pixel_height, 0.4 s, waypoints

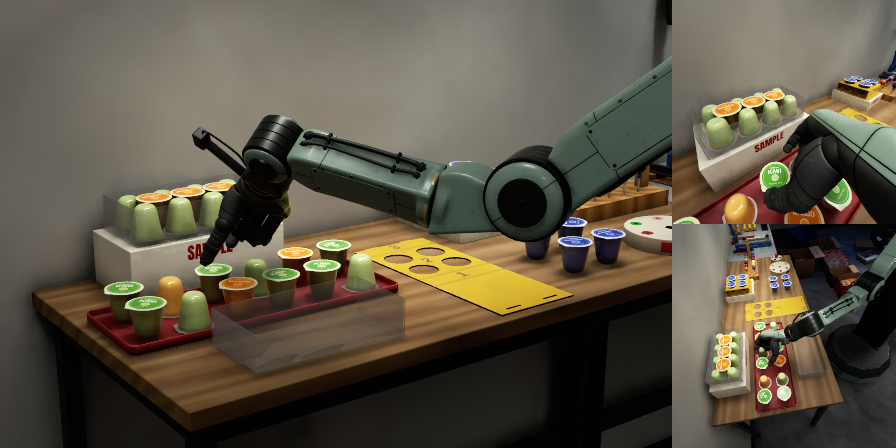R -172 495 1583, -51 84 18, 33 0 94, 42, tips 20 14 149, 19 98 150, 8 52 90, -13 49 80. Camera 588, 0 28 96, 100 1 0

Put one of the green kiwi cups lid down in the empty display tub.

R218261068500500500501t500500500i500500500m500500500r500500500
